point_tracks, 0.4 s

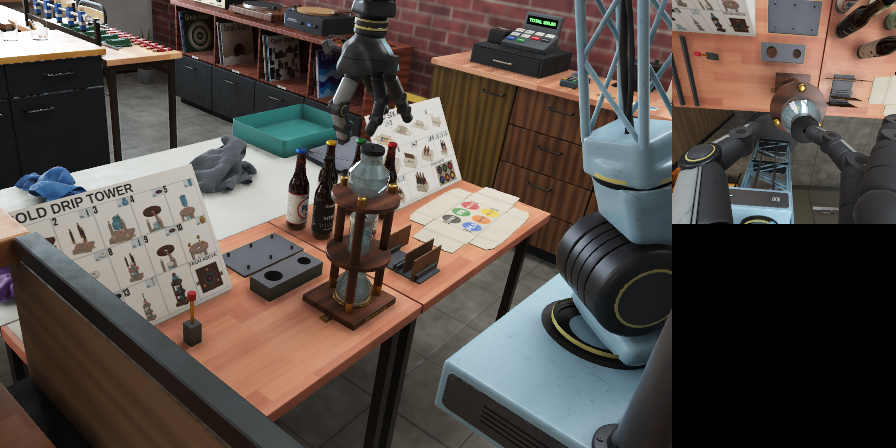R 42 -184 1121, -10 88 46, 64 -29 71, 58, tips 0 -41 176, 30 124 158, 0 40 178, -30 123 158. Base. Camera 772, 10 -88 -46
0: (365.0, 65.0, 1.065)
1: (344.2, 131.3, 1.093)
2: (369.2, 124.1, 1.148)
3: (0.000, -0.041, 0.176)
4: (0.030, 0.124, 0.158)
5: (0.000, 0.040, 0.178)
6: (-0.030, 0.123, 0.158)
base: (0.000, 0.000, 0.000)

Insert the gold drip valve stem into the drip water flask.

0: (315.2, 76.2, 1.027)
1: (301.5, 144.2, 1.060)
2: (317.6, 136.9, 1.104)
3: (0.000, -0.029, 0.176)
4: (0.030, 0.125, 0.156)
5: (0.000, 0.027, 0.178)
6: (-0.030, 0.125, 0.156)
